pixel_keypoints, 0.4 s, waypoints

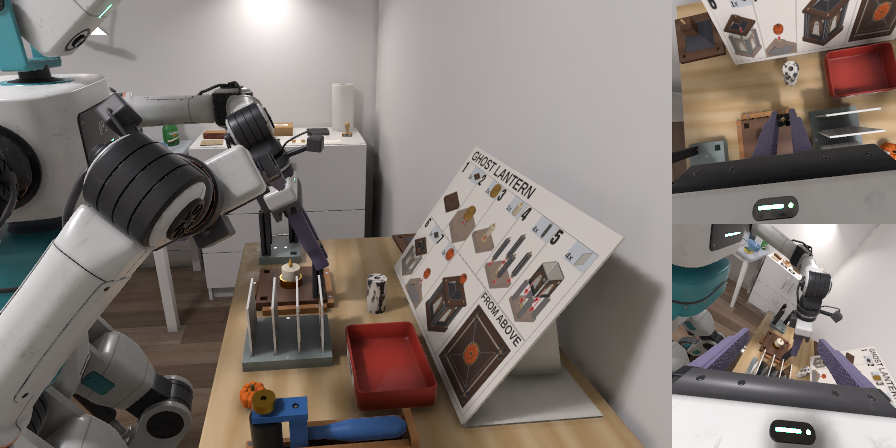R -137 -23 562, -3 0 100, 89 -46 3, 128. L -29 61 794, 41 82 40, 9 39 -91, 19. Camera 469, 0 -92 -40

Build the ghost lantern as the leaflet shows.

R367464500 L452459496483555486481534506
